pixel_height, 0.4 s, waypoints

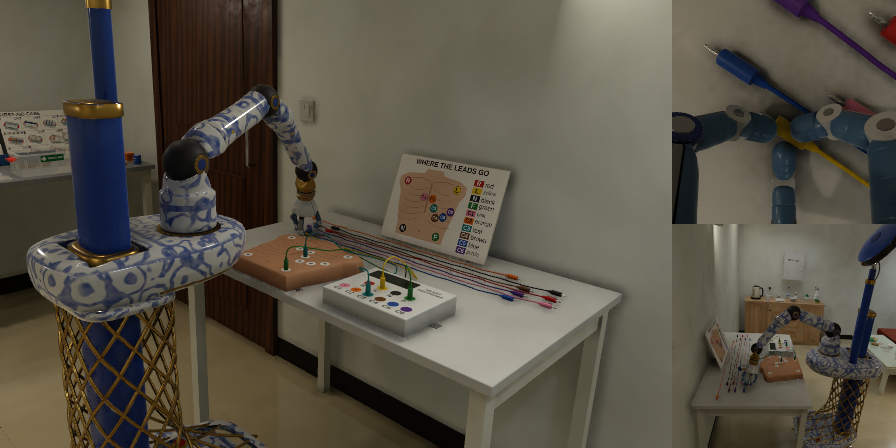R -96 605 1969, -3 95 30, 73 23 -64, 13, tips 0 -15 133, 13 6 132, -12 7 133. Base. Camera 614, 1 28 96, 100 -3 0

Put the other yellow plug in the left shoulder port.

R299234008500500500499t500501500i499501500m500500500
